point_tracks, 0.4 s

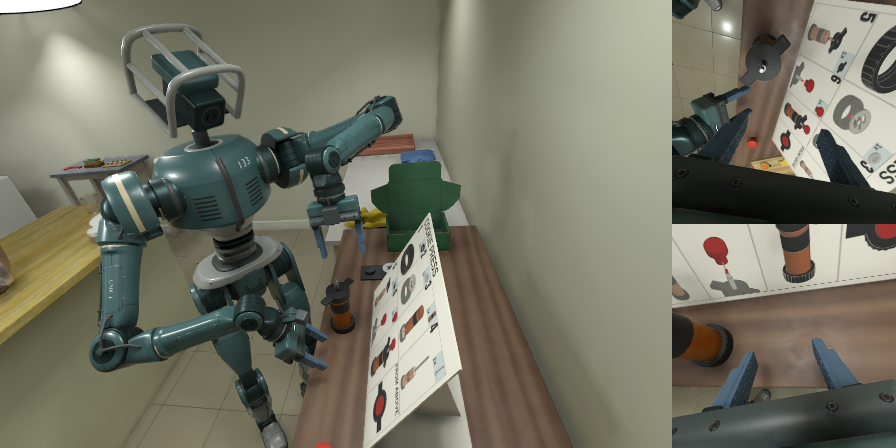R -35 307 764, 71 56 42, 3 57 -82, 64. L 16 60 735, 21 94 28, 96 -15 -22, 80. Base. Camera 698, -13 -86 -50
0: (281.8, 329.1, 0.713)
1: (320.7, 335.0, 0.799)
2: (320.6, 366.5, 0.730)
10: (330.8, 199.6, 0.701)
11: (363.1, 246.2, 0.724)
12: (321.2, 251.8, 0.746)
base: (0.000, 0.000, 0.000)

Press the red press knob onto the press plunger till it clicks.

0: (283.5, 354.3, 0.620)
1: (325.3, 376.3, 0.685)
2: (306.4, 414.1, 0.623)
10: (342.3, 174.5, 0.622)
11: (377.5, 225.7, 0.658)
12: (331.8, 239.0, 0.637)
